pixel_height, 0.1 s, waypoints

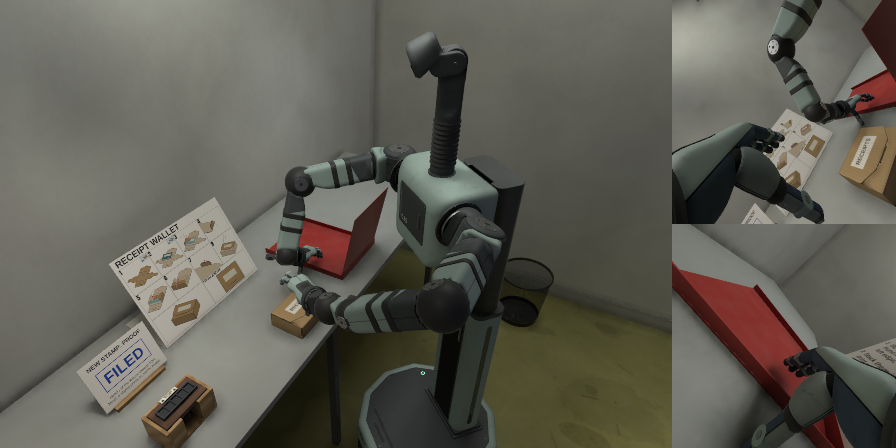R -126 1042 1298, 13 96 23, 49 -26 83, 81, tips 14 -23 97, 18 89 104, 3 90 106, -10 90 102. L -119 815 889, -28 86 43, 48 52 -71, 81, tips 13 10 103, 18 -89 104, 3 -89 105, -10 -90 103. Base. Camera 1061, -2 56 83, 100 3 0

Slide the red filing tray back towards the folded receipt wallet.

R308264018500500500500t501501501i500500500m500500500r500500500 L298294247500499501500t500500500i500500500m500500501r500501500 B500500500
